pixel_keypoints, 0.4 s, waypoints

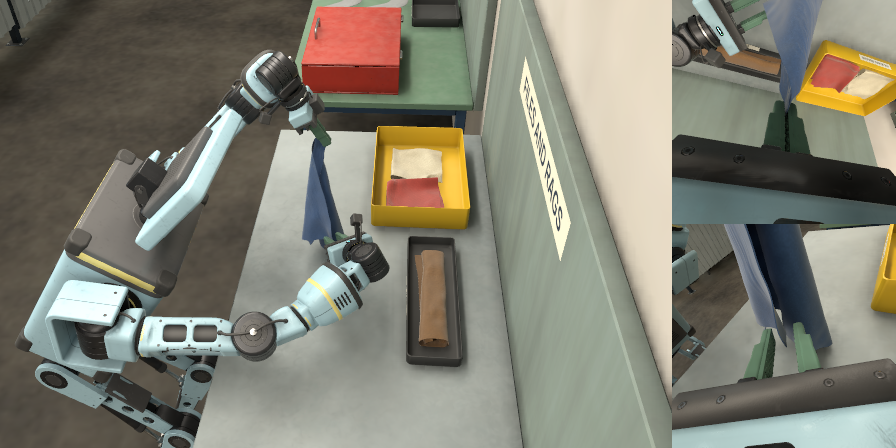R -7 39 1702, -41 -24 88, 89 -32 33, 23. L -25 -200 1573, 50 63 59, 0 -69 73, 2. Base. Camera 1276, -3 -76 -65

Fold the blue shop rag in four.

R517540501490525502503518500 L461317500488370498488376502
